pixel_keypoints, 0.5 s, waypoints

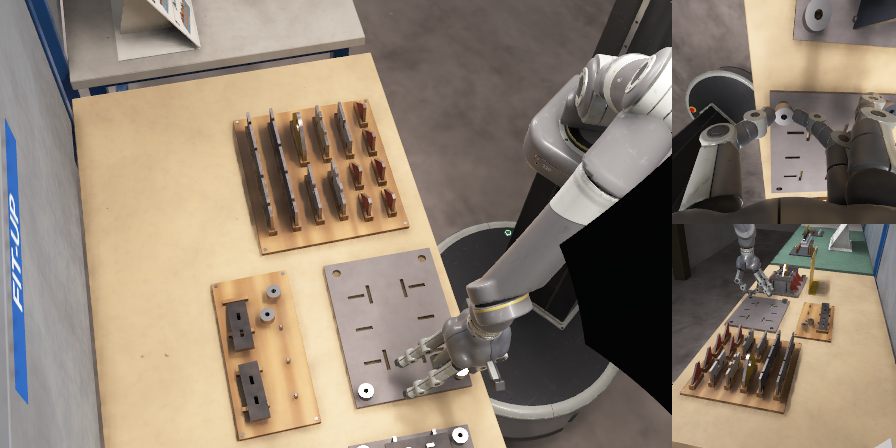R 229 261 1535, -8 53 84, -98 13 -18, 20, tips 0 -23 175, 30 105 172, 0 21 178, -30 106 172. Base. Camera 1477, 3 -53 -85

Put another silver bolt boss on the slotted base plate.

R637674506629713504616716506t500524490i500504497m500462481r500503498 B500500500
